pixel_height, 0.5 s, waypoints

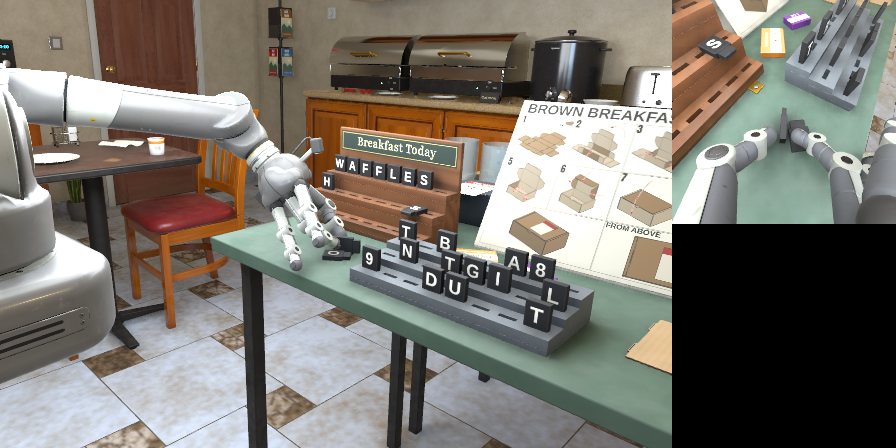R -1 307 932, 68 70 -21, -29 -1 -96, 18, tips 0 -22 176, 30 125 157, 0 20 178, -30 121 161. Base. Camera 340, 0 29 96, 100 -1 0

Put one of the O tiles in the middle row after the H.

R332235033500500500489t500506500i500500500m500494500r500504496
